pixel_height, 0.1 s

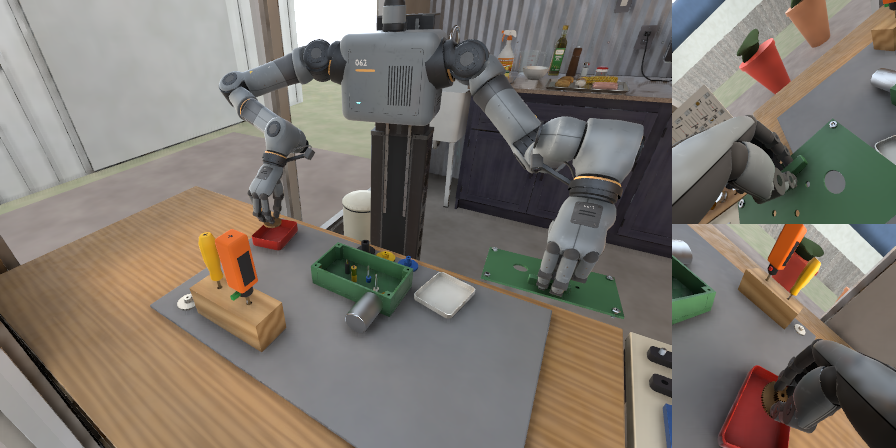R -193 467 808, 1 100 1, -51 1 -86, 13, tips 15 30 124, 25 60 125, 6 59 124, -14 43 56. L 331 385 429, 0 100 0, 56 0 83, 6, tips 18 -37 124, 25 -60 124, 6 -58 124, -13 -38 60. Camera 548, -2 53 85, 100 4 0

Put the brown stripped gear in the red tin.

R272217075500500500487t503518495i499492497m500495498r500500500 L550277164500500500494t504470487i499514494m500514493r500500500
